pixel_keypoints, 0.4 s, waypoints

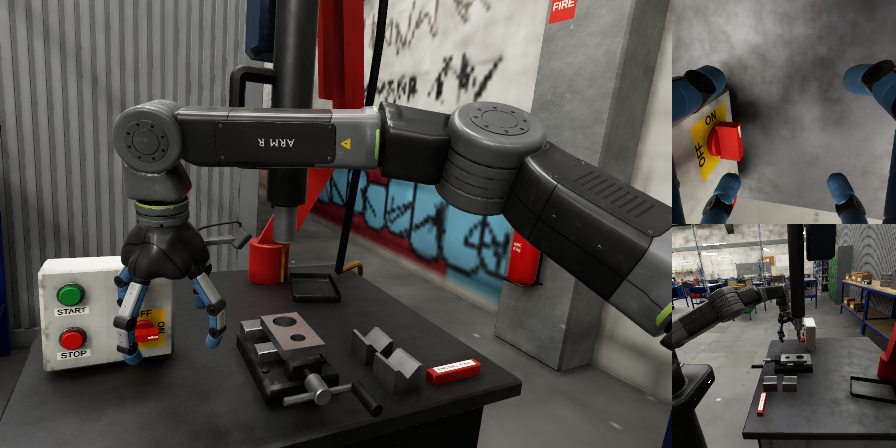R -220 134 555, -9 92 37, -33 32 -89, 112, tips 0 -63 146, 64 0 146, 0 64 146, -64 0 146. Camera 1157, 8 -98 -19

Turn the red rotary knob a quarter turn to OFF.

R330557537365634534298719534t500500500i500500500m500500500r500500500
